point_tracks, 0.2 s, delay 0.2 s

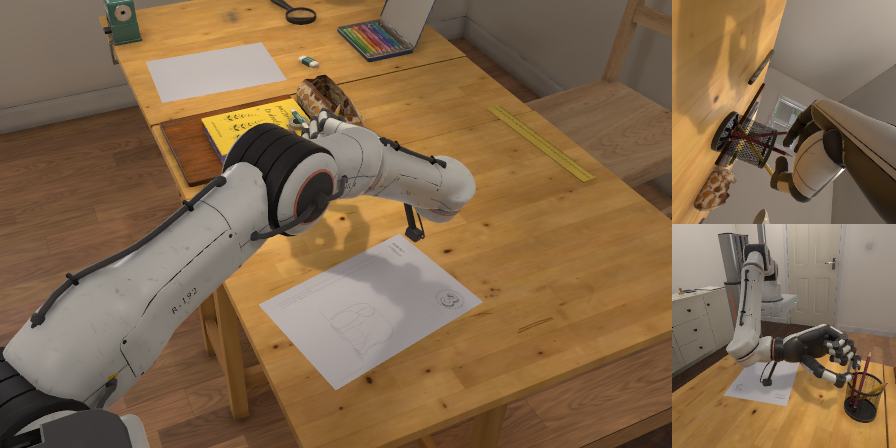R -15 -160 1340, -18 -50 85, -98 3 -19, 9, tips 25 45 155, 25 89 157, 9 61 103, -14 58 89, -31 57 80. Camera 864, 0 -77 -64
0: (338.7, 163.7, 1.239)
1: (334.6, 134.9, 1.343)
2: (318.9, 135.0, 1.337)
3: (0.025, 0.045, 0.155)
4: (0.025, 0.089, 0.157)
5: (0.009, 0.061, 0.103)
6: (-0.014, 0.058, 0.089)
7: (-0.031, 0.057, 0.080)

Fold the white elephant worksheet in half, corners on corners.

0: (339.2, 156.0, 1.230)
1: (334.9, 127.6, 1.334)
2: (319.4, 127.7, 1.329)
4: (0.025, 0.088, 0.156)
5: (0.009, 0.061, 0.104)
6: (-0.015, 0.058, 0.093)
7: (-0.030, 0.057, 0.083)
